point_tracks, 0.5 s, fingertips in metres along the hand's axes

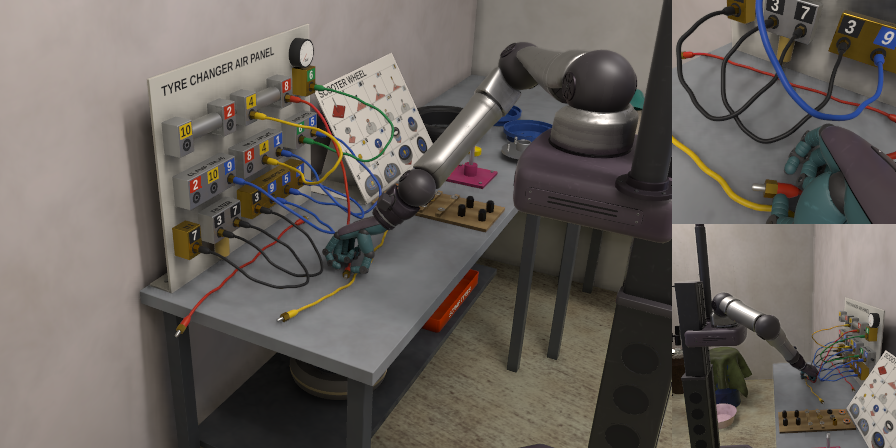R 19 105 1612, -19 98 7, -90 -20 39, 11, tips 17 28 107, 18 66 107, 7 43 74, -10 40 66, -21 39 60. Base. Camera 1616, 1 -89 -45
0: (354.9, 216.9, 1.603)
1: (350.7, 274.2, 1.606)
2: (337.4, 270.8, 1.618)
3 thumb: (0.017, 0.028, 0.107)
4 index: (0.018, 0.066, 0.107)
5 middle: (0.007, 0.043, 0.074)
6 ring: (-0.010, 0.040, 0.066)
7 little: (-0.021, 0.039, 0.060)
base: (0.000, 0.000, 0.000)

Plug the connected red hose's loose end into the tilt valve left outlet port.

0: (355.0, 218.0, 1.604)
1: (349.9, 275.0, 1.608)
2: (338.4, 272.1, 1.618)
3 thumb: (0.018, 0.033, 0.106)
4 index: (0.018, 0.062, 0.107)
7 little: (-0.021, 0.039, 0.059)
